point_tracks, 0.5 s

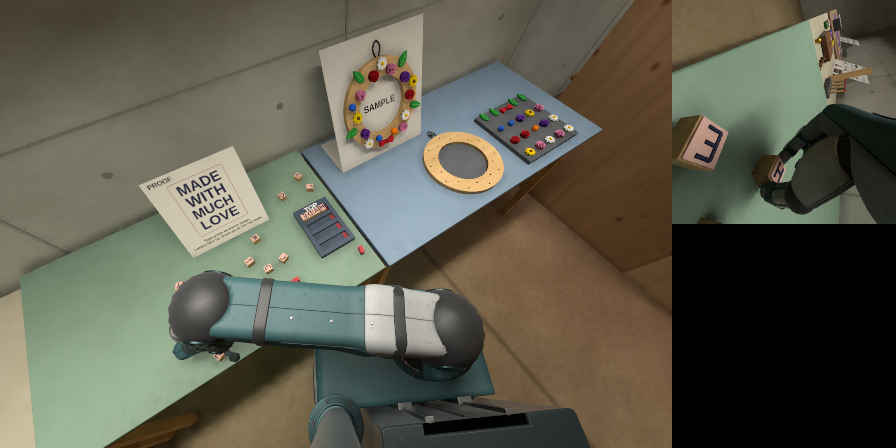R -429 348 858, -26 4 96, -86 45 -25, 13, tips 15 28 124, 15 68 125, 7 43 74. Base. Camera 945, 0 -49 -87
0: (184.5, 352.9, 0.743)
1: (199.9, 334.0, 0.862)
2: (189.3, 339.9, 0.854)
3: (0.015, 0.028, 0.124)
4: (0.015, 0.068, 0.125)
5: (0.007, 0.043, 0.074)
base: (0.000, 0.000, 0.000)

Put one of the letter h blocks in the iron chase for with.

0: (174.5, 335.6, 0.750)
1: (197.9, 336.2, 0.860)
2: (191.3, 336.5, 0.860)
3: (0.016, 0.039, 0.121)
4: (0.016, 0.055, 0.122)
5: (0.007, 0.043, 0.069)
